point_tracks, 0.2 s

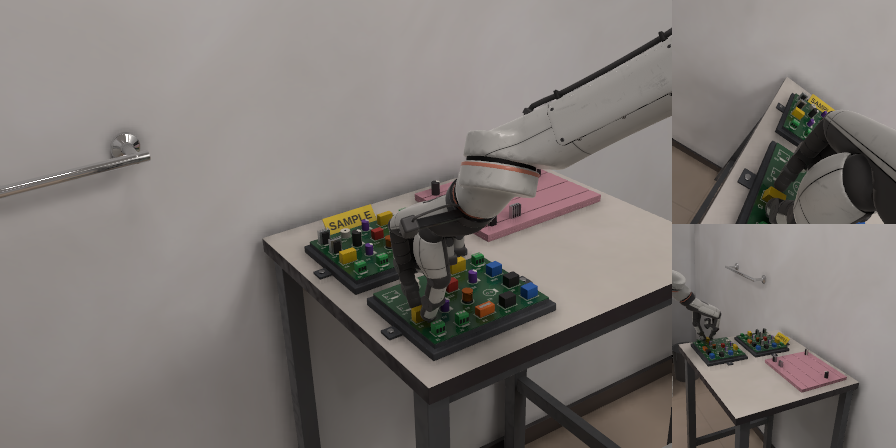R 120 110 1130, 5 88 48, -45 -41 80, 2, tips 21 50 176, 23 83 178, 10 64 89, -14 61 80, -32 60 72. Base. Camera 654, -8 -89 -44
0: (420.9, 226.2, 1.073)
1: (425.3, 305.3, 1.122)
2: (416.9, 297.7, 1.139)
3: (0.021, 0.050, 0.176)
4: (0.023, 0.083, 0.178)
5: (0.010, 0.064, 0.089)
6: (-0.014, 0.061, 0.080)
7: (-0.032, 0.060, 0.072)
base: (0.000, 0.000, 0.000)

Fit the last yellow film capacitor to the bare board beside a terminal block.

0: (421.0, 226.0, 1.073)
1: (425.9, 305.6, 1.120)
2: (416.5, 297.0, 1.140)
3: (0.022, 0.049, 0.176)
4: (0.023, 0.085, 0.178)
6: (-0.015, 0.061, 0.079)
7: (-0.031, 0.060, 0.072)
